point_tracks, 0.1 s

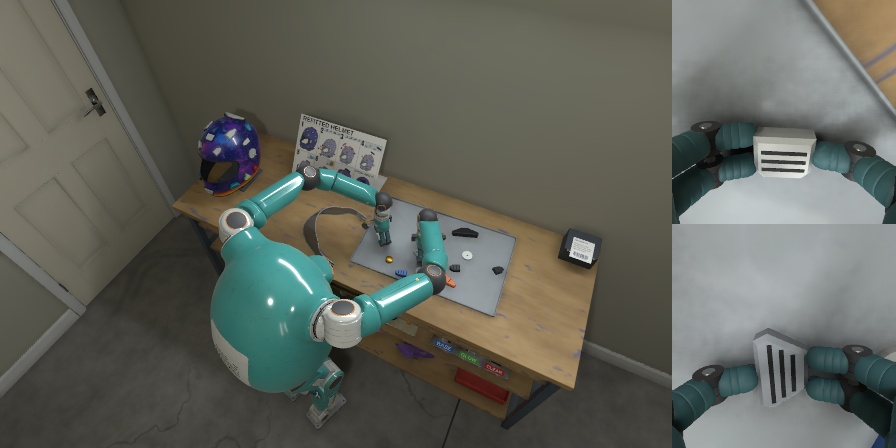R 341 123 1667, 4 61 79, -1 79 -61, 31, tips 0 -25 129, 12 22 130, -12 22 131. L 187 58 1732, 5 61 79, -29 -75 60, 33, tips 0 25 128, 12 -25 130, -12 -25 130. Base. Camera 2211, -5 -62 -79
0: (422.8, 235.9, 1.573)
1: (418.4, 248.2, 1.683)
2: (419.9, 258.6, 1.652)
3: (0.000, -0.025, 0.129)
4: (0.012, 0.022, 0.130)
5: (-0.012, 0.022, 0.131)
10: (380.5, 219.2, 1.637)
11: (377.3, 232.1, 1.748)
12: (381.7, 241.7, 1.716)
13: (0.000, 0.025, 0.128)
14: (0.012, -0.025, 0.130)
15: (-0.012, -0.025, 0.130)
base: (0.000, 0.000, 0.000)

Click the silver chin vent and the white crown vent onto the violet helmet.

0: (422.8, 235.9, 1.573)
1: (418.6, 250.0, 1.677)
2: (419.6, 256.8, 1.657)
3: (0.000, -0.012, 0.123)
4: (0.012, 0.012, 0.125)
5: (-0.012, 0.012, 0.126)
10: (380.5, 219.1, 1.637)
11: (377.9, 233.4, 1.743)
12: (381.1, 240.3, 1.720)
13: (0.000, 0.012, 0.123)
14: (0.012, -0.014, 0.126)
15: (-0.012, -0.014, 0.126)
